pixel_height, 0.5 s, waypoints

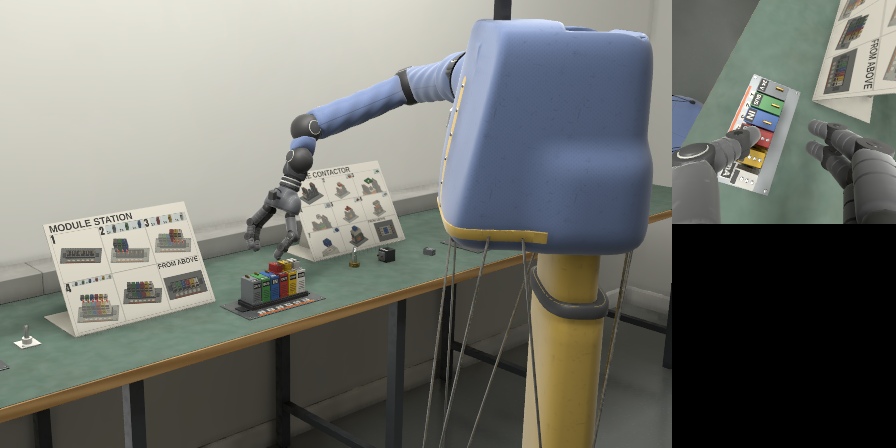R -188 701 2413, -34 90 -29, -83 -14 54, 61, tips 0 -43 177, 15 40 178, -15 41 178. Base. Camera 853, 0 25 97, 100 -1 0

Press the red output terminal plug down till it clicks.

R264251137500500500500t500500500i500500500m500500500 B500500500
